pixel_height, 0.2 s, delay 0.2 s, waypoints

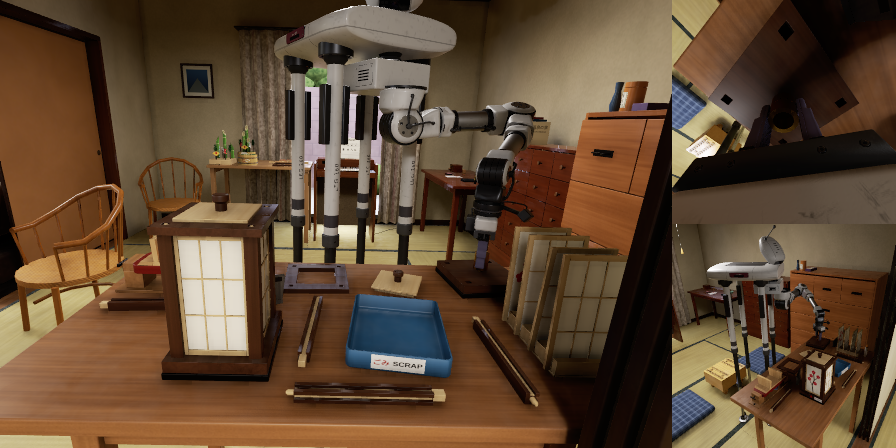R 374 325 841, 0 100 1, -40 1 -92, 33. Base. Camera 386, 1 27 96, 100 -3 0

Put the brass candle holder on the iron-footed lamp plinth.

R479262054500500500467 B500500500
